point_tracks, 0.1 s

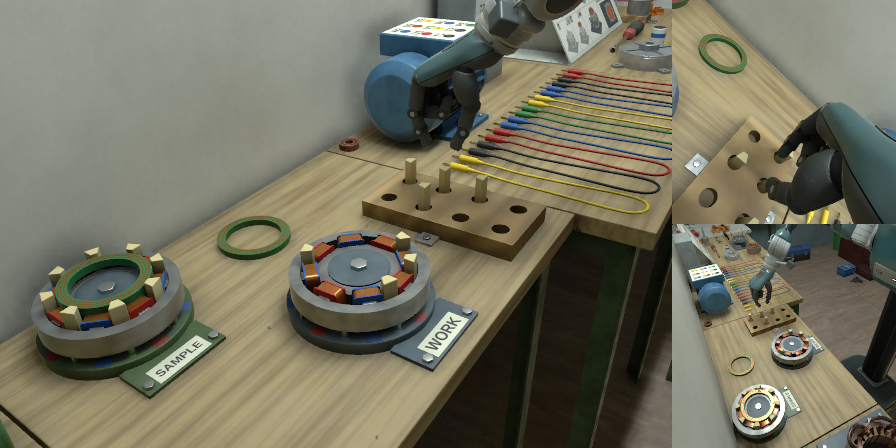R 135 -110 761, 5 86 51, -88 -20 43, 12, tips 15 27 124, 15 66 125, 6 43 72, -10 40 66, -21 39 60. Base. Camera 418, -6 -86 -51
0: (444.5, 41.8, 0.700)
1: (452.4, 138.6, 0.754)
2: (428.4, 135.1, 0.768)
3: (0.015, 0.027, 0.124)
4: (0.015, 0.066, 0.125)
5: (0.006, 0.043, 0.072)
6: (-0.010, 0.040, 0.066)
7: (-0.021, 0.039, 0.060)
base: (0.000, 0.000, 0.000)

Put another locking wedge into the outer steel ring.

0: (448.1, 60.9, 0.735)
1: (455.1, 152.4, 0.789)
2: (433.4, 147.5, 0.806)
3: (0.015, 0.028, 0.124)
4: (0.015, 0.067, 0.125)
5: (0.006, 0.044, 0.074)
6: (-0.010, 0.040, 0.065)
